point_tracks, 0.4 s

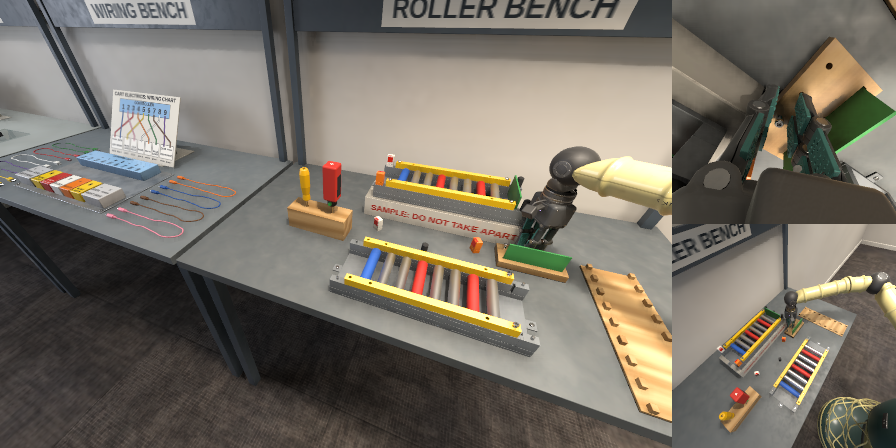R 531 57 746, 0 80 60, 2 60 -80, 22. Base. Camera 541, 0 -80 -61
0: (549.8, 207.1, 0.674)
1: (524.8, 238.9, 0.763)
2: (533.9, 249.0, 0.729)
base: (0.000, 0.000, 0.000)

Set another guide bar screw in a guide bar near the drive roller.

0: (549.7, 206.9, 0.674)
1: (526.2, 240.3, 0.757)
2: (532.2, 247.1, 0.735)
